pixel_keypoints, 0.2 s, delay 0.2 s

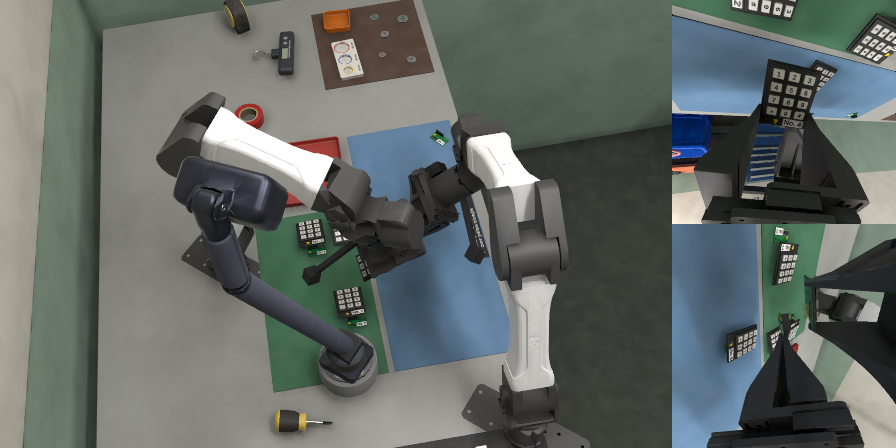R 125 27 1438, -74 45 50, -60 -10 -79, 1. L 78 54 1417, 45 21 87, -31 -88 37, 50. Camera 1316, -8 -56 -83

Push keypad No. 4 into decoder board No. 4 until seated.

R626475501572523500568522502 L517525503541522501553568504
